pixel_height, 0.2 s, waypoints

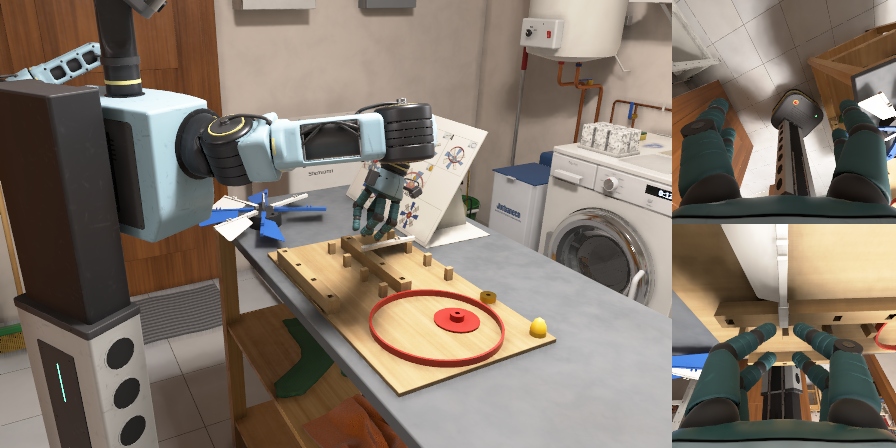R 70 469 1132, -38 90 -22, 45 -3 -89, 16, tips 19 -15 131, 19 17 131, -19 17 131, -19 -17 131. L -553 337 1486, 0 100 0, 100 0 4, 112, tips 19 66 131, 19 -66 131, -19 -66 131, -19 66 131. Base. Camera 553, 0 37 93, 100 0 0

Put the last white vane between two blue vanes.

R366239060500499500492t500505500i500495500m500496500r500505500 L125131216500501499500 B500500500
